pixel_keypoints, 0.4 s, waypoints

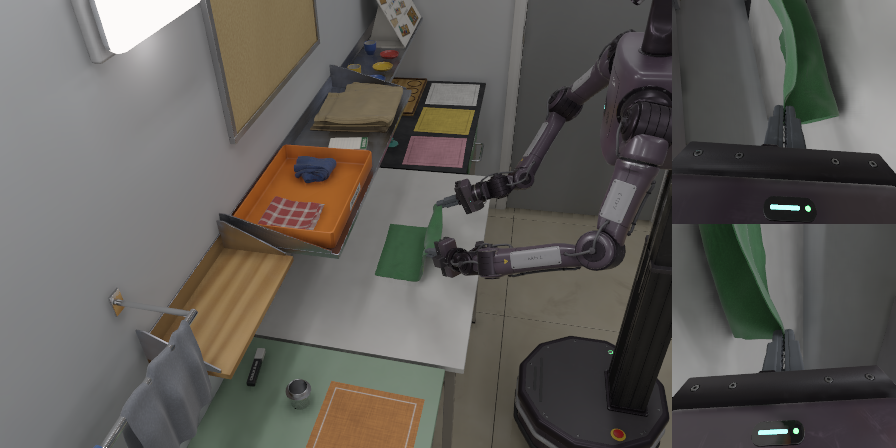R 361 -67 2053, -85 27 45, -48 -76 -45, 2. L 292 89 1852, -44 -10 89, 29 92 25, 2. Base. Camera 1324, -8 -80 -59

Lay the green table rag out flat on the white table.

R655480510623499511622496513 L639578513615574512614569514 B500500500
